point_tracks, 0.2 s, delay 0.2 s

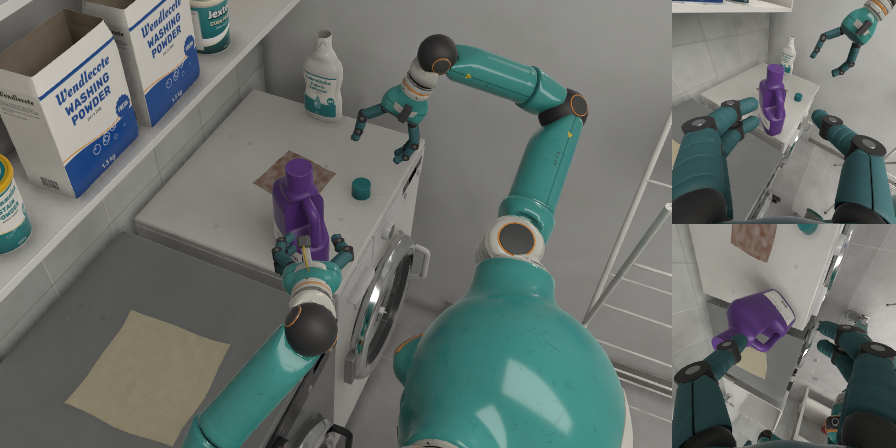R 88 -161 1361, -40 61 68, 90 39 19, 79, tips 0 -50 146, 12 46 147, -12 46 147. L -39 33 1112, -2 -47 88, 99 -10 -3, 59, tips 0 40 146, 12 -36 147, -12 -36 147. Camera 2047, 2 -68 -73
0: (406.2, 100.5, 1.279)
1: (356.4, 133.9, 1.351)
2: (399.6, 153.7, 1.370)
3: (0.000, -0.050, 0.146)
4: (0.012, 0.046, 0.147)
5: (-0.012, 0.046, 0.147)
10: (310.9, 282.2, 1.007)
11: (335.1, 240.2, 1.111)
12: (287.9, 244.9, 1.114)
13: (0.000, 0.040, 0.146)
14: (0.012, -0.036, 0.147)
15: (-0.012, -0.036, 0.147)

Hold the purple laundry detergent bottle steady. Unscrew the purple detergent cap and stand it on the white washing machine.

0: (377.5, 113.5, 1.282)
1: (343.6, 142.5, 1.387)
2: (374.2, 174.2, 1.348)
3: (0.000, -0.049, 0.145)
4: (0.012, 0.048, 0.147)
5: (-0.012, 0.048, 0.147)
10: (331.7, 265.1, 1.069)
11: (337.1, 231.5, 1.183)
12: (297.3, 241.0, 1.173)
13: (0.000, 0.036, 0.146)
14: (0.012, -0.035, 0.146)
15: (-0.012, -0.035, 0.146)
